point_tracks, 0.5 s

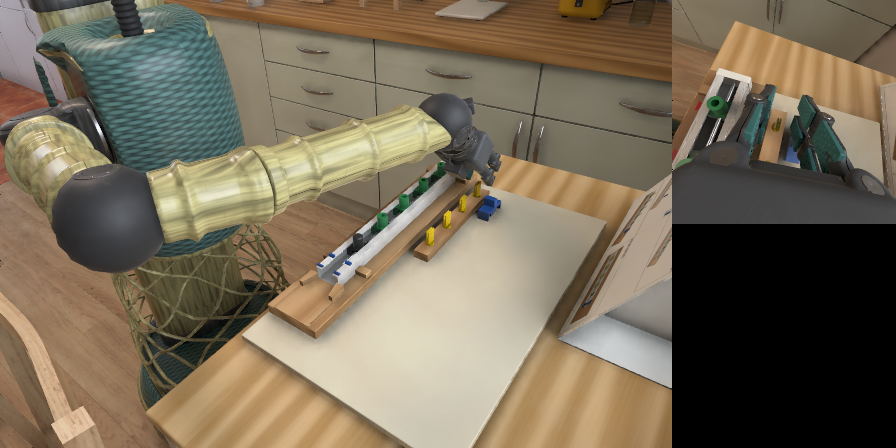R 276 -107 950, 49 20 84, 78 32 -53, 32. Base. Camera 587, -8 -80 -59
0: (462.2, 146.0, 0.848)
1: (467.2, 163.5, 0.963)
2: (492.6, 170.7, 0.936)
base: (0.000, 0.000, 0.000)

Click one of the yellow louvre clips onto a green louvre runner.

0: (461.5, 156.6, 0.861)
1: (466.5, 172.7, 0.976)
2: (491.6, 180.1, 0.948)
